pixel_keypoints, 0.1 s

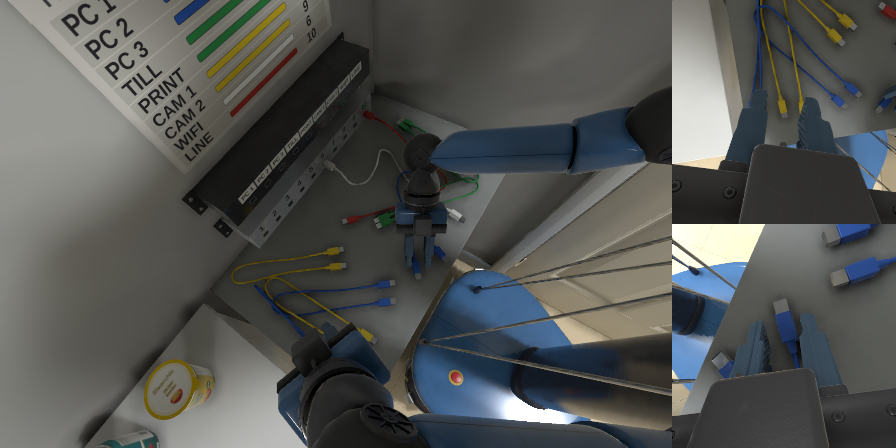R 174 75 650, 7 90 42, -99 1 14, 28. L -21 152 385, -18 4 98, 79 -59 17, 28. Base. Camera 1464, -13 -42 -90

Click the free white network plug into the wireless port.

R595458465600540472577537476 L500749499 B500500500
